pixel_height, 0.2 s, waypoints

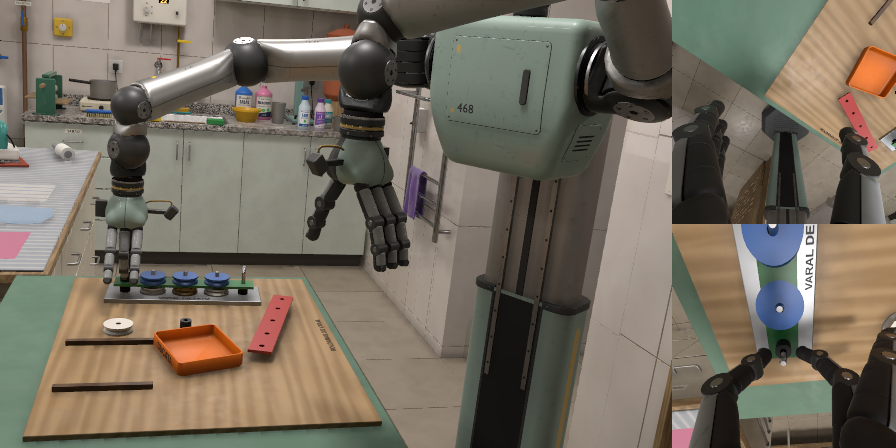R -371 458 1343, -1 100 0, 19 0 -98, 27, tips 0 -23 145, 23 101 131, 0 22 147, -23 101 130. L 44 264 956, 0 100 0, -71 0 71, 126, tips 0 76 145, 23 -74 147, 0 -74 147, -23 -74 147. Base. Camera 527, 2 24 97, 100 -9 0

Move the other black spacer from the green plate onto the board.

R124270060500499500475t500509500i500501499m500491500r500501499 L350242262500500500500 B500500500
